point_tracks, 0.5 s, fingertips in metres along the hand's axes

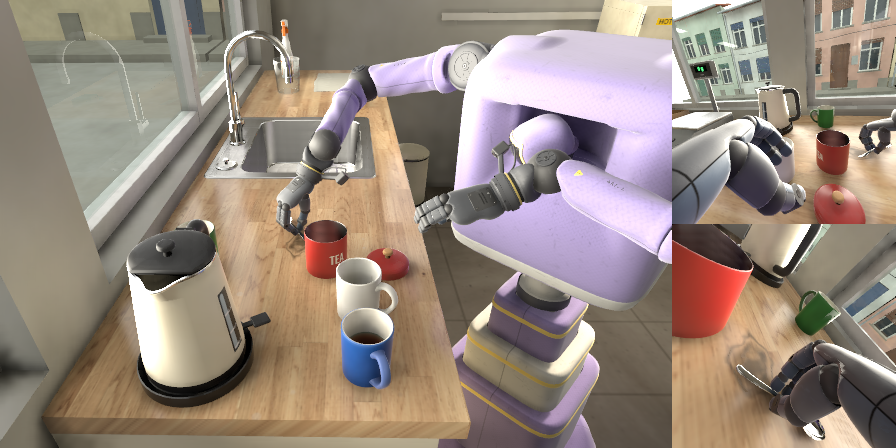R -95 7 1055, 1 85 52, -83 30 -48, 3, tips 16 29 106, 26 48 106, 7 48 106. L 173 -6 799, -45 45 77, 82 -13 56, 36, tips 17 -14 106, 26 -66 106, 7 -66 106. Camera 579, -1 -85 -53
0: (291.5, 180.0, 0.992)
1: (298.9, 224.6, 1.061)
2: (290.4, 227.6, 1.050)
3 thumb: (0.016, 0.029, 0.106)
4 index: (0.026, 0.048, 0.106)
5 middle: (0.007, 0.048, 0.106)
10: (479.5, 184.6, 0.707)
11: (443.2, 217.5, 0.815)
12: (420.9, 221.4, 0.783)
13 thumb: (0.017, -0.014, 0.106)
14 index: (0.026, -0.066, 0.106)
15 middle: (0.007, -0.066, 0.106)

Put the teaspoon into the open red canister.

0: (290.6, 169.5, 0.979)
1: (297.5, 215.5, 1.047)
2: (290.0, 218.0, 1.037)
3 thumb: (0.017, 0.035, 0.104)
4 index: (0.026, 0.044, 0.105)
5 middle: (0.007, 0.047, 0.106)
10: (479.2, 184.7, 0.707)
11: (442.8, 217.6, 0.815)
12: (420.6, 221.6, 0.783)
